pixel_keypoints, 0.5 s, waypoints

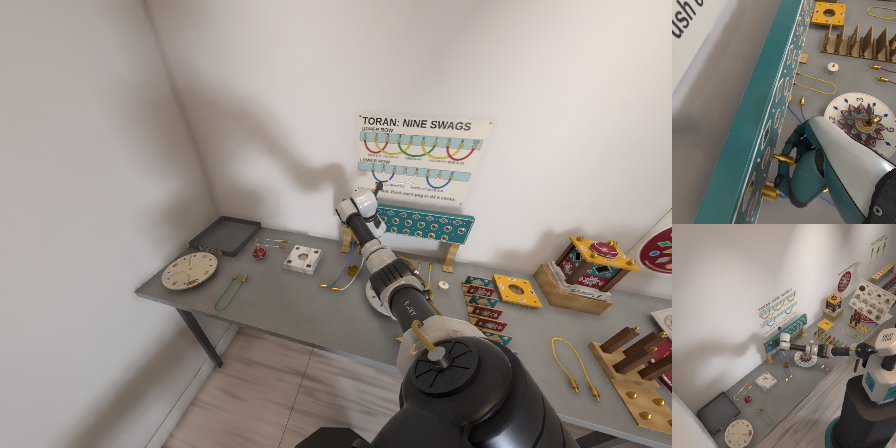R 135 24 924, -26 26 93, 81 58 7, 1, tips 16 35 106, 19 57 108, 6 45 63, -10 43 56, -22 42 51. Base. Head -45 35. Camera 717, 0 -82 -58

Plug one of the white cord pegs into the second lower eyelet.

R544497492530508493533510493t503508496i502491494m500500500r500500500l500500500 B500500500
